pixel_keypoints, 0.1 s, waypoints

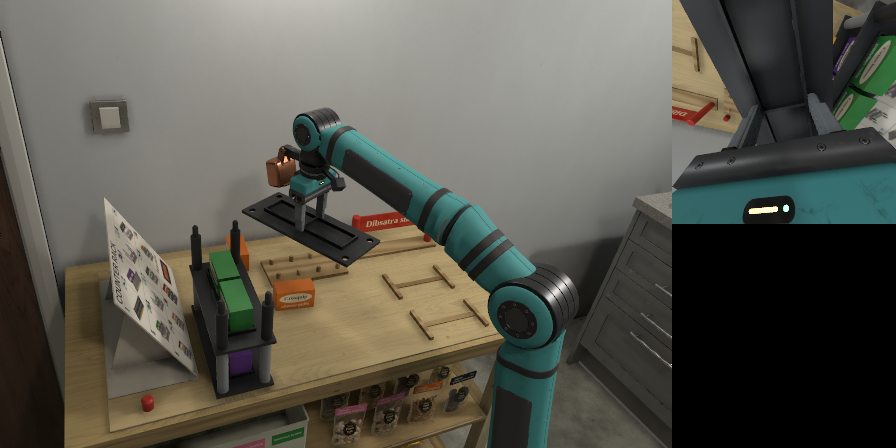R -61 -11 1246, -10 84 53, -60 38 -70, 63. Camera 985, 10 -84 -53

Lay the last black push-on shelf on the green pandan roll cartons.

R451429472461491468436506477
